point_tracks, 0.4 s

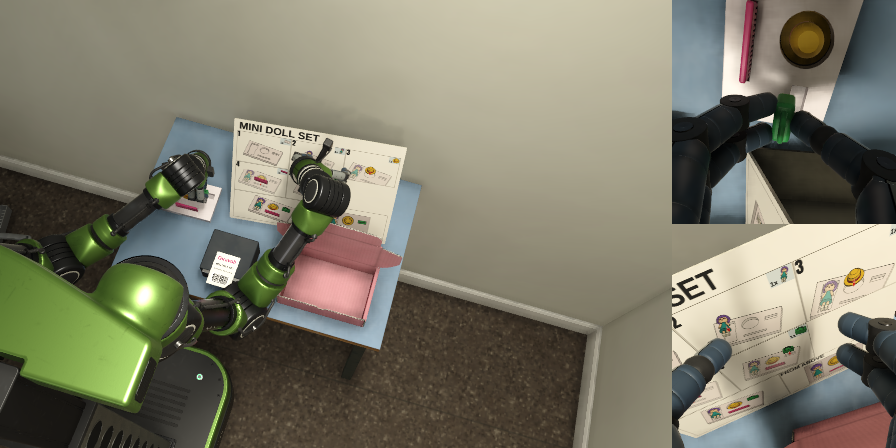R -25 -132 1567, 25 -19 95, 87 47 -13, 71, tips 0 -45 145, 12 44 146, -12 43 146. L -348 -89 1752, -7 38 92, 15 -91 39, 9, tips 0 12 145, 12 -13 147, -12 -14 146. Base. Camera 2477, 6 -38 -92
0: (309.5, 172.4, 1.453)
1: (307.1, 157.0, 1.573)
2: (341.3, 175.0, 1.561)
3: (0.000, -0.045, 0.145)
4: (0.012, 0.044, 0.146)
5: (-0.012, 0.043, 0.146)
10: (195.4, 167.7, 1.642)
11: (202.3, 184.0, 1.758)
12: (199.8, 193.7, 1.747)
13: (0.000, 0.012, 0.145)
14: (0.012, -0.013, 0.147)
15: (-0.012, -0.014, 0.146)
base: (0.000, 0.000, 0.000)

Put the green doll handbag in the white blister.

0: (309.5, 172.4, 1.453)
1: (307.0, 157.0, 1.573)
2: (341.4, 175.1, 1.560)
5: (-0.012, 0.044, 0.146)
10: (199.2, 163.7, 1.651)
11: (205.9, 181.7, 1.765)
12: (204.1, 188.5, 1.757)
13: (0.000, 0.005, 0.142)
14: (0.012, -0.005, 0.144)
15: (-0.012, -0.008, 0.144)
